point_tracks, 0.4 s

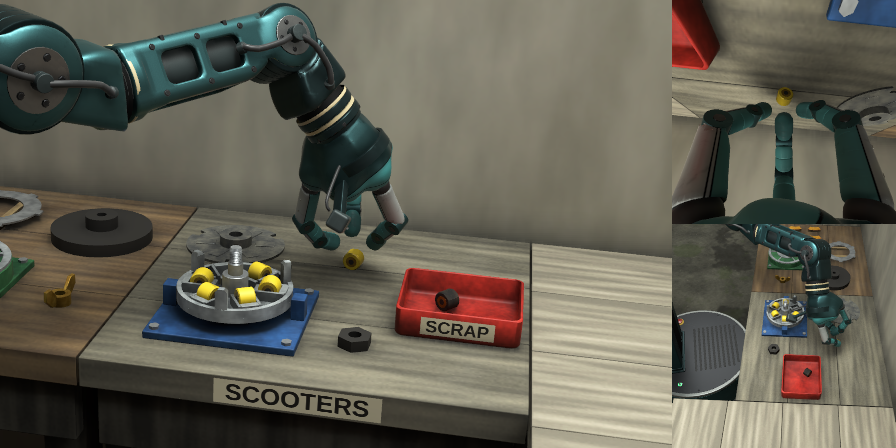R 19 4 1206, 8 64 77, -82 -39 41, 26, tips 0 -26 152, 22 13 153, 12 -7 130. Base. Camera 489, 5 -93 -37
0: (343.9, 150.7, 1.114)
1: (370.6, 235.6, 1.196)
2: (334.7, 218.7, 1.215)
3: (0.000, -0.026, 0.152)
4: (0.022, 0.013, 0.153)
5: (0.012, -0.007, 0.130)
base: (0.000, 0.000, 0.000)

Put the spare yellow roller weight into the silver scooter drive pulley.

0: (339.5, 128.6, 1.137)
1: (371.2, 225.4, 1.201)
2: (328.5, 225.1, 1.209)
5: (0.012, -0.006, 0.130)
